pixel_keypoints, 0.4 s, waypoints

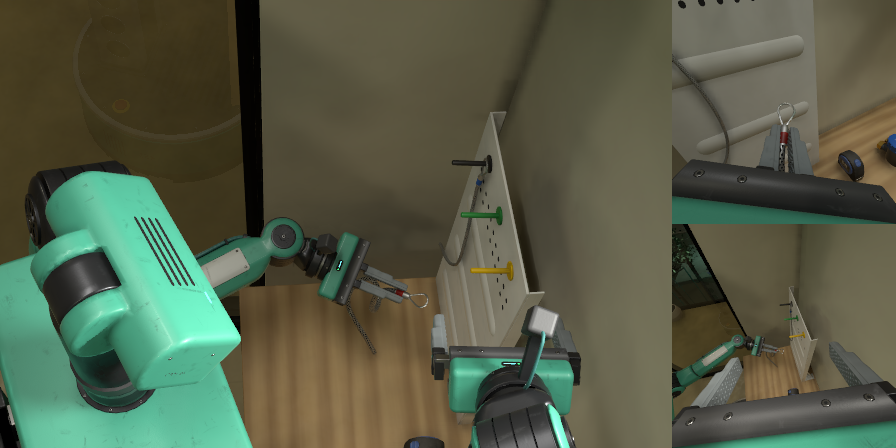R 168 109 996, 5 -40 92, 100 2 -5, 110. L 101 112 1586, 92 39 5, -38 91 -16, 10. Base. Camera 1709, 6 -49 -87

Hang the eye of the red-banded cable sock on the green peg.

R673753500597654500723658500 L480522433557534416558515416 B500500500
